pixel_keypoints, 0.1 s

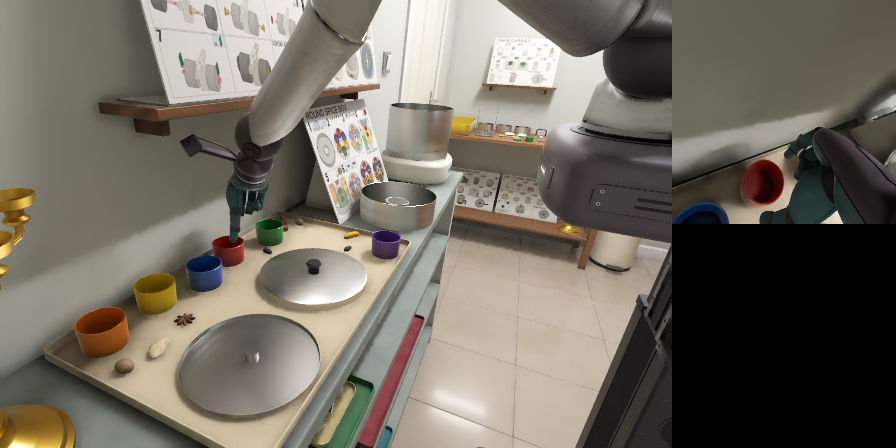R -205 4 764, -21 91 35, -25 -40 88, 49, tips 15 3 124, 15 90 125, 6 44 74, -10 40 66, -21 39 60. Base. Camera 400, 4 -92 -40

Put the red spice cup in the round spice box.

R403422506t500500500i501501500m500500500r500500500l500500500 B500500500
